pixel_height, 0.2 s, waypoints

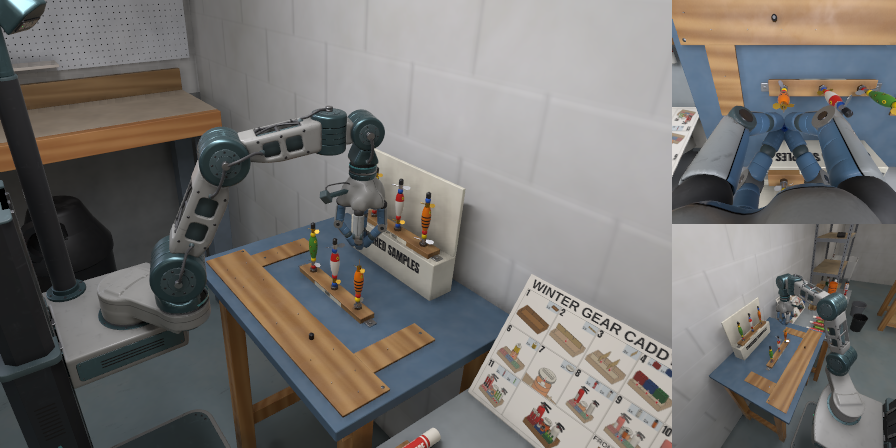R 62 574 992, 0 100 0, 17 0 99, 8, tips 0 -13 157, 14 0 157, 0 13 157, -12 0 157. Base. Camera 784, 0 47 88, 100 -1 0

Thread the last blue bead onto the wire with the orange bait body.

R359239209500500500492t500504498i493500497m500493497r506500497 B500500500
